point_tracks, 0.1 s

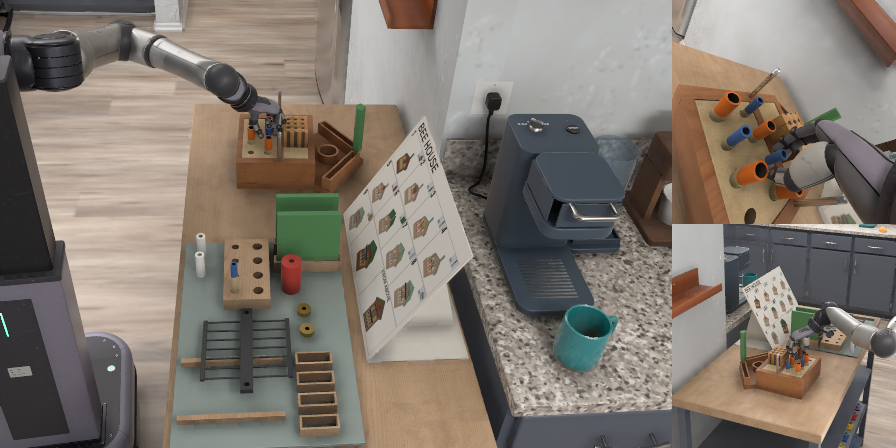R -160 -214 1730, 1 73 68, 87 -34 35, 19, tips 12 24 104, 20 56 105, 5 55 105, -8 35 51. Base. Camera 1897, 6 -76 -65
0: (262.4, 86.7, 1.648)
1: (258.8, 133.4, 1.723)
2: (273.8, 128.6, 1.736)
3: (0.012, 0.024, 0.104)
4: (0.020, 0.056, 0.105)
5: (0.005, 0.055, 0.105)
6: (-0.008, 0.035, 0.051)
base: (0.000, 0.000, 0.000)

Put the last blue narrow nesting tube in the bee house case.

0: (262.5, 81.5, 1.640)
1: (258.7, 128.7, 1.714)
2: (274.1, 123.7, 1.728)
3: (0.012, 0.023, 0.104)
4: (0.020, 0.055, 0.105)
5: (0.006, 0.056, 0.106)
6: (-0.008, 0.034, 0.054)
